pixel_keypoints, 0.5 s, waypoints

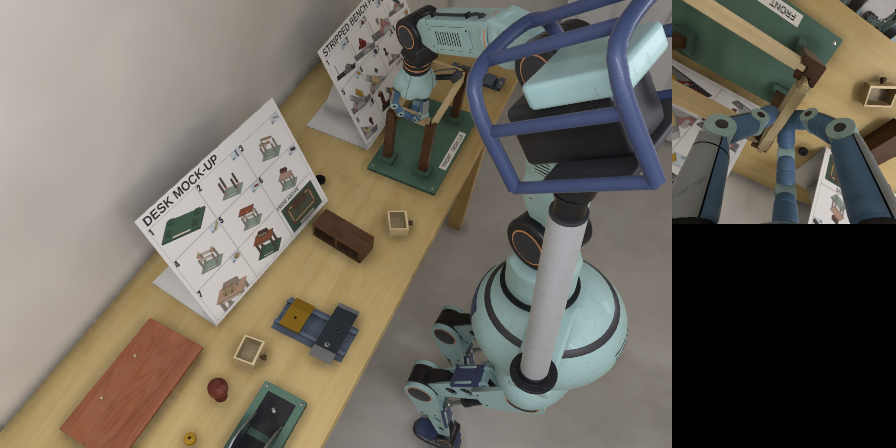R 178 -259 1396, 4 50 86, -47 77 -43, 6, tips 0 -15 147, 6 7 145, -7 7 144. Base. Camera 1167, 1 -59 -80

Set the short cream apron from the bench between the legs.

R578283503576333501573341504t500510495i495493496m505494497
